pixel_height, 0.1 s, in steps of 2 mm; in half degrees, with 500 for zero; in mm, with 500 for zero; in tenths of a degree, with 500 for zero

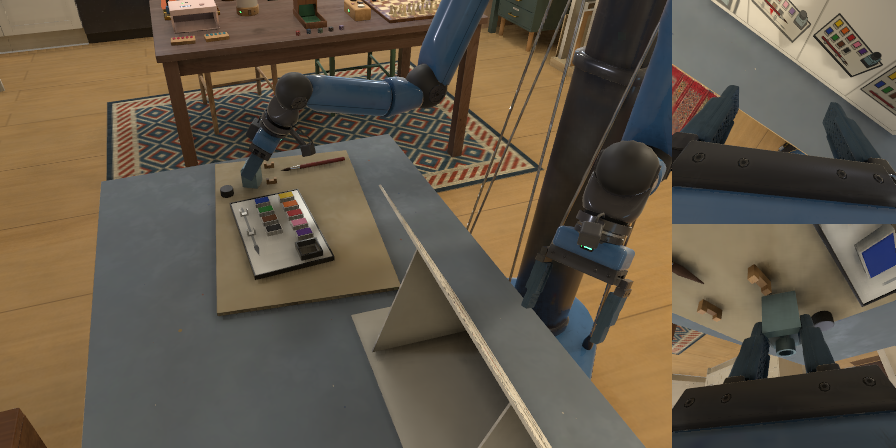R -200 632 1018, -49 87 10, -20 0 -98, 36. L 320 576 516, -30 87 -40, -67 11 74, 94. Base. Camera 1505, -1 62 79, 100 1 0

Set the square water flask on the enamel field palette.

R251167437500500500464 L562315464 B500500500
